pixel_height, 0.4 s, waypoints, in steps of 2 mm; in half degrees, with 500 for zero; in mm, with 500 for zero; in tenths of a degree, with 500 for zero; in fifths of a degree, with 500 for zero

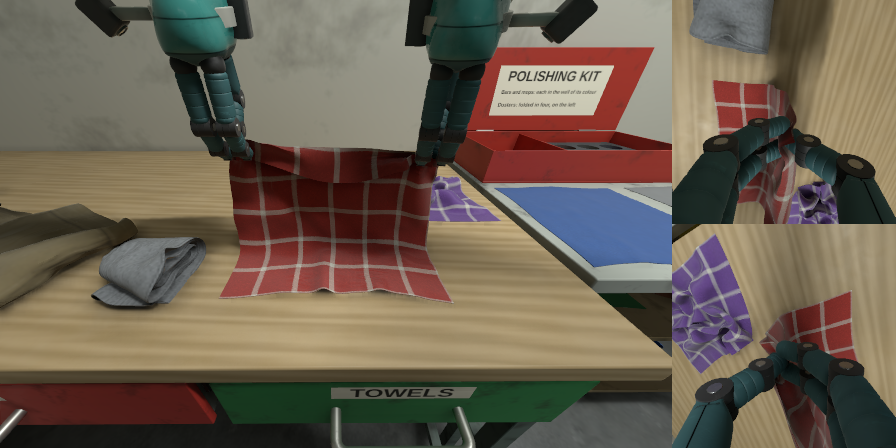R 113 82 280, 6 98 19, -29 20 -94, 0, tips 0 -6 145, 12 2 146, -12 4 147. L -117 76 285, -2 98 21, -7 -22 97, 0, tips 0 7 145, 12 -3 147, -12 -4 146. Base. Head 0 33. Camera 1054, 0 54 84, 100 0 0

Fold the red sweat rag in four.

R421163473496493502500t500521488i500484492m500481490 L246158476496502499500t500480488i500517491m500515492 B500500500
